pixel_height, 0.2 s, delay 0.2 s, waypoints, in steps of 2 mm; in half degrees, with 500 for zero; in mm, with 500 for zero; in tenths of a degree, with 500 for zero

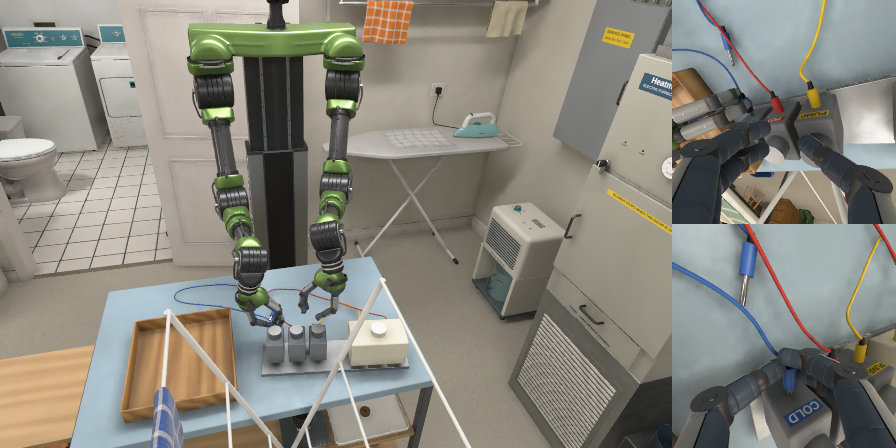R -154 972 919, 49 87 -3, 87 -48 12, 1, tips 0 -7 142, 12 3 142, -12 19 147. L -35 893 897, -42 90 -15, 87 34 -36, 26, tips 0 22 145, 12 -21 147, -12 -21 146. Base. Camera 1889, 2 55 83, 100 -4 0

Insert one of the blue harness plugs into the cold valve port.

R270317465500500500526t500486504i500523505m500502500 L312310498500499500501t500501501i500500500m500500500 B500500500
